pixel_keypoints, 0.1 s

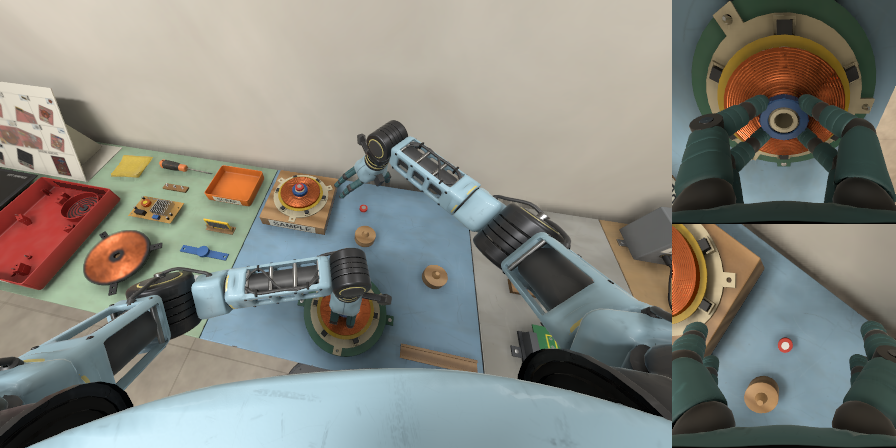R 81 -125 743, -14 25 96, 92 -34 22, 112, tips 19 -77 125, 19 77 125, -19 76 125, -19 -76 125. L 23 203 608, 0 54 84, -21 82 -53, 26, tips 20 20 130, 19 -22 131, -19 -21 131, -19 21 131. Base. Head -4 57. Camera 672, 0 -54 -84

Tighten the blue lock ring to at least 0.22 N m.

R537409500i500500500m500501500r500499500 L510598499504627510512614489t499484494i500525489m500527488r500474488 B500500500 E501500
